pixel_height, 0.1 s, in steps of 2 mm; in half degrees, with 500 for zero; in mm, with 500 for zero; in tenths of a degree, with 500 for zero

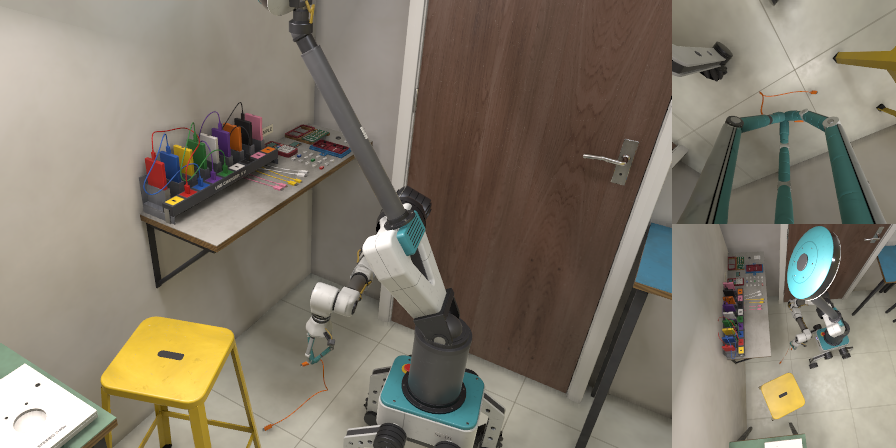R -18 1391 1406, -9 99 9, -100 -9 2, 0, tips 0 -3 201, 5 3 201, -6 4 201. Base. Camera 1737, 2 52 85, 100 -4 0

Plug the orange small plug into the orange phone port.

R313359173500500500504t500511496i487492494m513492495 B500500500
